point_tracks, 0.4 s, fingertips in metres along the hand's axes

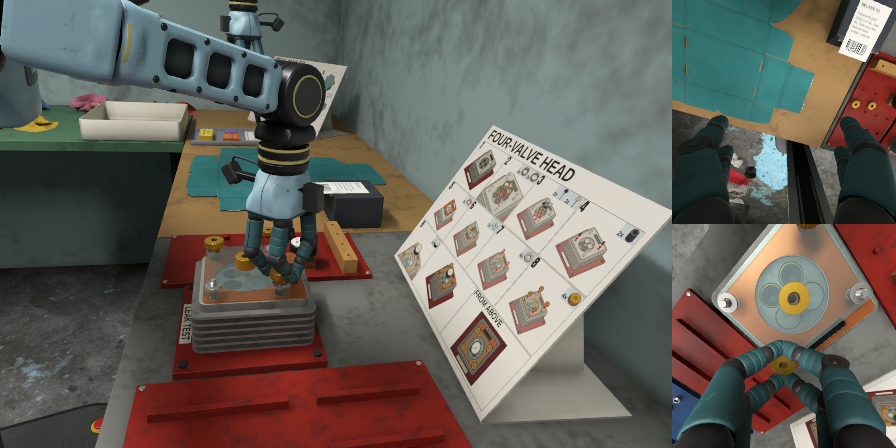R -71 58 615, -7 92 39, 50 -30 81, 0, tips 19 -4 130, 19 2 129, -19 4 129, -19 -4 129. L -205 -327 1067, -7 92 38, 48 37 -80, 112, tips 19 66 131, 19 -66 131, -19 -66 131, -19 66 131. Base. Camera 1213, 7 -92 -38
0: (282.3, 178.4, 0.568)
1: (275.2, 271.1, 0.607)
2: (284.5, 265.1, 0.623)
3 thumb: (0.019, -0.004, 0.130)
4 index: (0.019, 0.002, 0.129)
5 middle: (-0.019, 0.004, 0.129)
6 ring: (-0.019, -0.004, 0.129)
10: (242.5, 17.3, 1.021)
11: (253.0, 79.8, 1.015)
12: (233.5, 72.4, 1.119)
13 thumb: (0.019, 0.066, 0.131)
14 index: (0.019, -0.066, 0.131)
15 middle: (-0.019, -0.066, 0.131)
16 ring: (-0.019, 0.066, 0.131)
base: (0.000, 0.000, 0.000)

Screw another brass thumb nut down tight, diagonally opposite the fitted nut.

0: (281.9, 177.0, 0.569)
1: (280.0, 272.4, 0.602)
2: (279.1, 261.5, 0.629)
3 thumb: (0.019, -0.014, 0.131)
4 index: (0.019, 0.015, 0.132)
5 middle: (-0.019, 0.015, 0.131)
6 ring: (-0.019, -0.015, 0.131)
10: (242.5, 17.3, 1.021)
11: (252.9, 79.8, 1.015)
12: (233.4, 72.4, 1.120)
